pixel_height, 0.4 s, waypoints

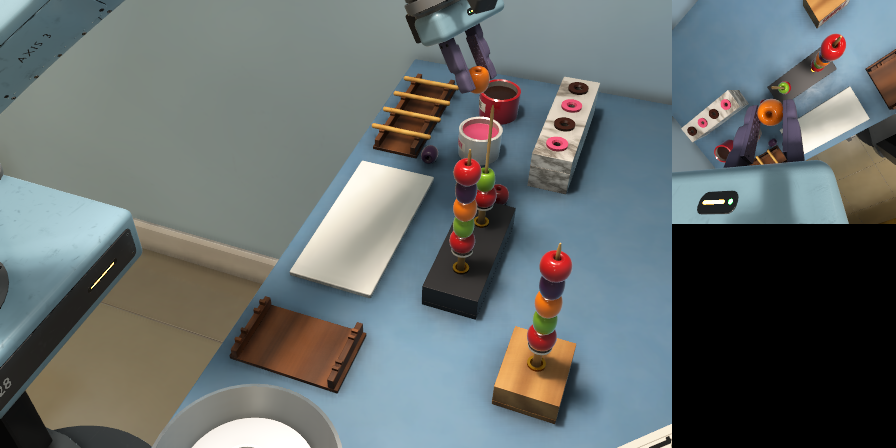R 126 493 768, 37 83 -41, -75 0 -67, 26. Camera 740, -4 68 73, 100 5 0

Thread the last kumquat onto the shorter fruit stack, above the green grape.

R479087245500499500497
